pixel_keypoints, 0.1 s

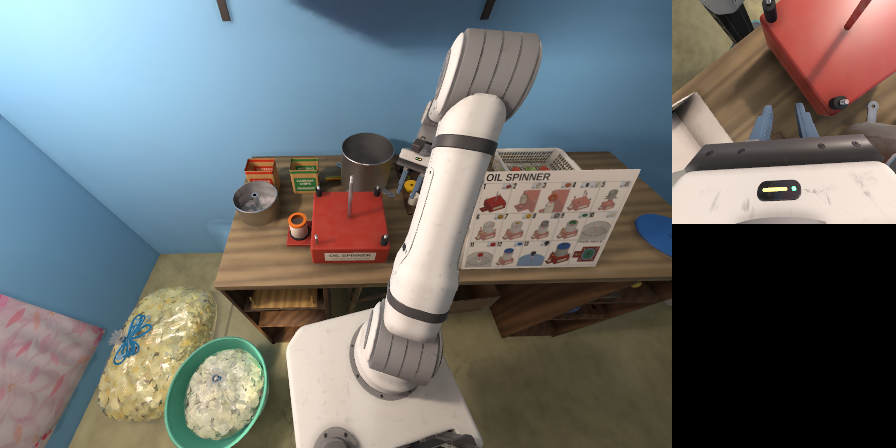R 217 -99 752, -25 86 45, -86 -41 31, 32. Base. Camera 689, 0 -60 -80

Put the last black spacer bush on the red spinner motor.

R589385551579444549564432554
